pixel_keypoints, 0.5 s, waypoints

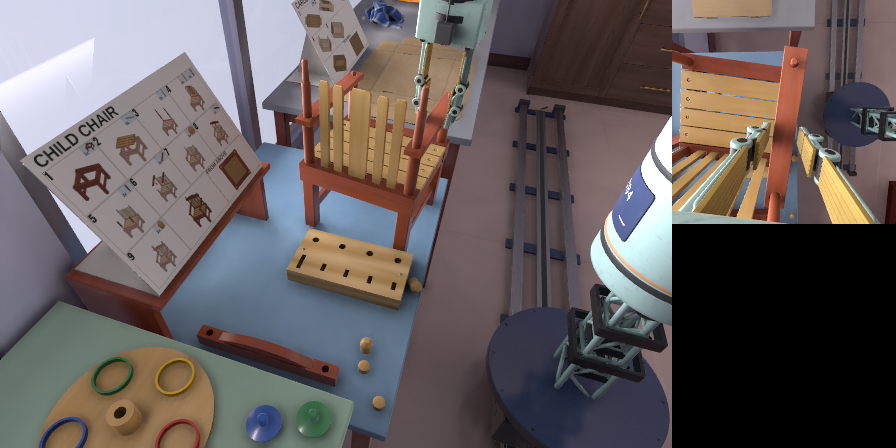R 222 -247 927, 0 72 70, 88 33 -33, 50. Base. Camera 819, 0 -72 -70

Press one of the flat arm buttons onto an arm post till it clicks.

R634251409606333418637344418
